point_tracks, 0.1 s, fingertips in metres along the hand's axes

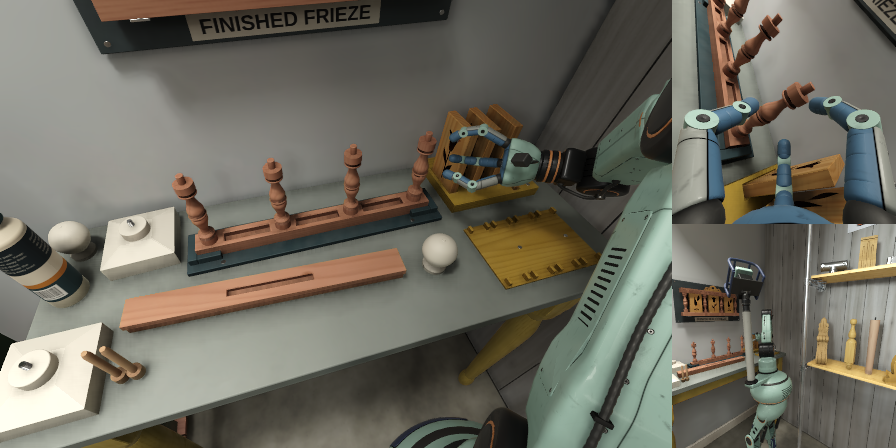R 244 -138 654, -90 -19 40, 32 -90 30, 64, tips 0 -40 147, 35 20 147, -34 20 147. Base. Head -17 49. Camera 560, 0 -66 -75
0: (519.2, 162.8, 0.606)
1: (449.0, 173.6, 0.641)
2: (457.7, 139.3, 0.667)
3 thumb: (0.000, -0.040, 0.147)
4 index: (0.035, 0.020, 0.147)
5 middle: (-0.034, 0.020, 0.147)
base: (0.000, 0.000, 0.000)
head: (-0.290, 0.853)

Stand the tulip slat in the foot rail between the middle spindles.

0: (528.5, 149.2, 0.594)
1: (457.9, 169.2, 0.633)
2: (461.8, 131.5, 0.652)
3 thumb: (0.000, -0.041, 0.147)
4 index: (0.035, 0.021, 0.147)
5 middle: (-0.035, 0.021, 0.146)
